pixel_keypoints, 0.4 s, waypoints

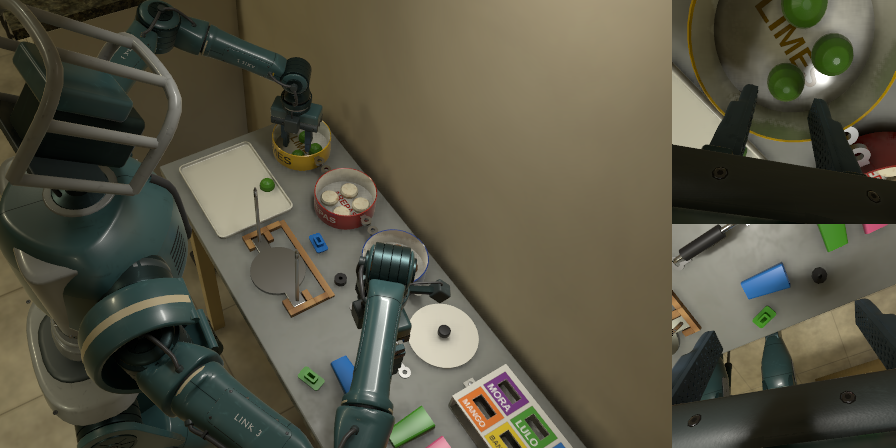R 67 184 1078, -3 60 80, 33 76 -56, 110. L -93 -194 1586, -4 60 80, 96 24 -13, 43. Base. Camera 1214, 4 -60 -80

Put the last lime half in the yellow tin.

R547610500 L445330470457398465436375477
